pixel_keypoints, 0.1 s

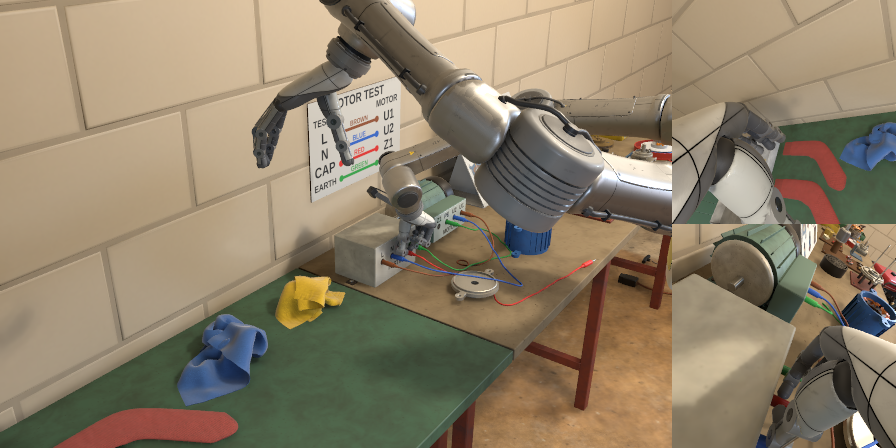R 183 71 1715, -15 89 43, 68 -23 70, 3, tips 17 35 122, 20 59 124, 7 49 68, -11 47 60. L -43 -102 1013, 2 91 41, 100 1 -7, 104, tips 9 10 133, 25 -112 135, 6 -113 135, -11 -113 131. Camera 833, -2 -91 -41

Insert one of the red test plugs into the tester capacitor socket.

R584468490570535489578531492t500496500i500504499m500500502r500500501 L467276500
